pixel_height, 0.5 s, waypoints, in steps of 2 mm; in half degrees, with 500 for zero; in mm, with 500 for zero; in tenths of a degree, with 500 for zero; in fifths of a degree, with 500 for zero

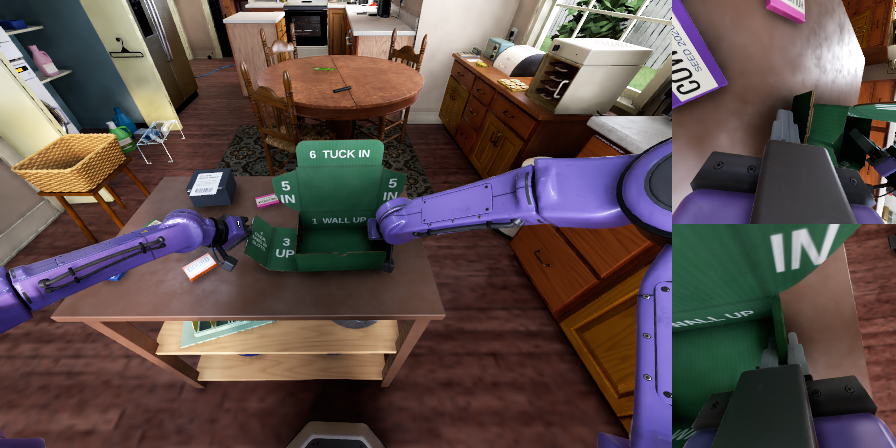R 125 512 466, 1 81 59, 100 -5 5, 14. L -209 521 464, 52 67 53, 77 -63 4, 0. Base. Head 2 46. Camera 1350, 0 71 70, 100 0 0

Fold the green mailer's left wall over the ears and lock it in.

R379235413499501499496 L265225433500500489540 B500500500
